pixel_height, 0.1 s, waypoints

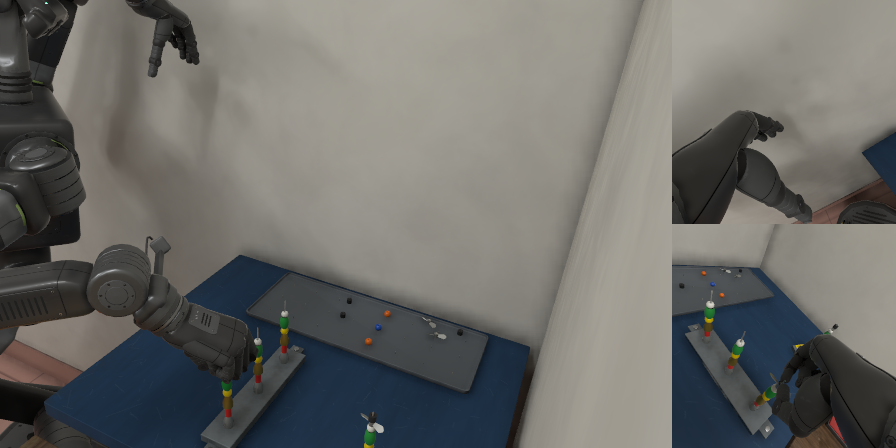R -125 564 612, 7 99 16, 100 -7 1, 0, tips 18 37 106, 19 54 108, 7 44 67, -10 42 60, -22 40 54. L -302 224 1084, -5 99 9, -44 6 -90, 96, tips 15 12 123, 21 -106 124, 4 -106 125, -13 -107 122, -28 -104 102. Base. Camera 693, 3 45 89, 100 -6 0

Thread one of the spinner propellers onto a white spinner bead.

R227372125500500500501t501503498i501497498m500500500r500498501l500500500 L173063469500500500500 B500500500
